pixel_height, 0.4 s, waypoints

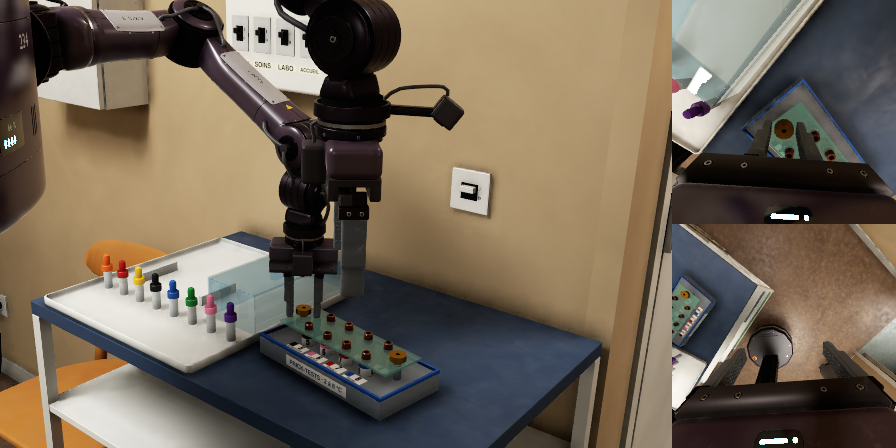R 16 265 699, 0 100 0, 5 0 -100, 110. L -44 547 1198, 0 100 0, 100 0 -3, 34. Base. Camera 620, 1 31 95, 100 -2 0

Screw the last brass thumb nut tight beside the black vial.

R347257355 L303307074500405499500 B500500500
